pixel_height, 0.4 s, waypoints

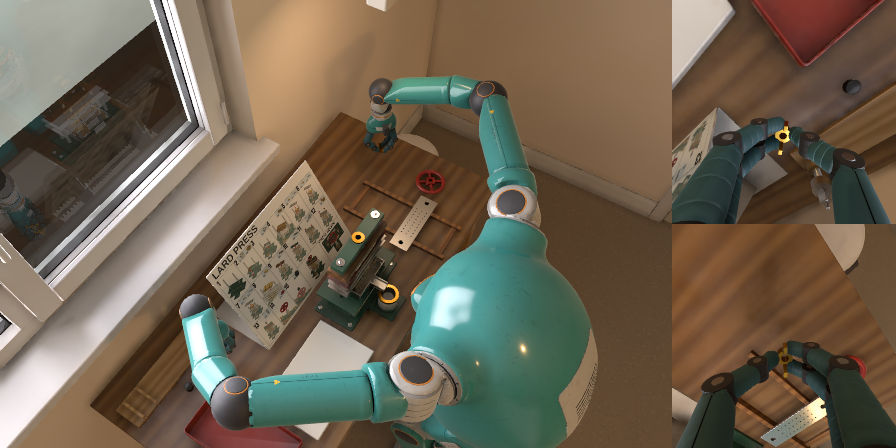R 120 1402 1195, 4 100 0, 95 -4 31, 5, tips 0 -14 145, 12 9 146, -12 8 146. L -313 1426 555, 4 100 1, -97 4 -25, 5, tips 0 13 145, 12 -7 146, -12 -10 147. Base. Camera 1511, -1 84 55, 100 1 0

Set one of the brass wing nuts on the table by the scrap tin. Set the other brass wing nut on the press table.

R380146047502510499495t500517492i500486494m500488494 L217357038500506501495t500485493i500509496m500516493 B500500500
